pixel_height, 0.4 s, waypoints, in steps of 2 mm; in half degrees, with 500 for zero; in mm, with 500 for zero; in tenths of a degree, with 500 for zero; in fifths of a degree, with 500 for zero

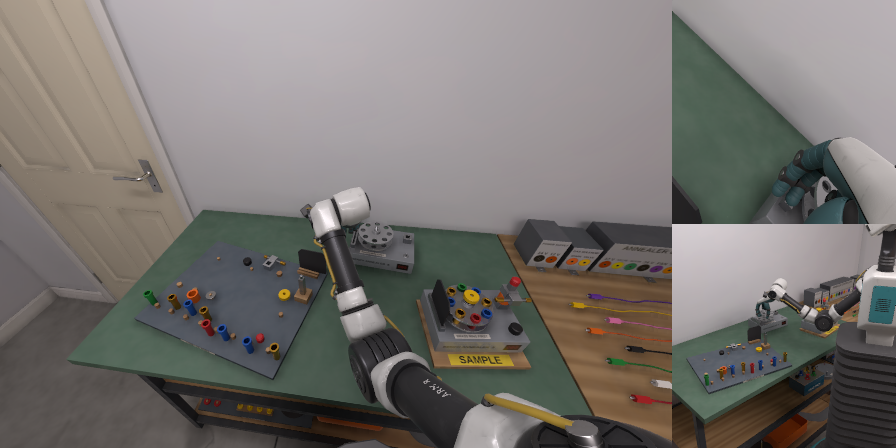R 18 523 579, 0 100 0, -2 0 100, 39, tips 15 20 124, 24 74 125, 6 74 125, -10 40 66, -21 39 59. Base. Head -22 38. Camera 1524, 0 62 78, 100 0 0

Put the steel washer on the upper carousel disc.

R341239501500500500501t500500500i500500500m500499499r500500500l500500499 B499499601
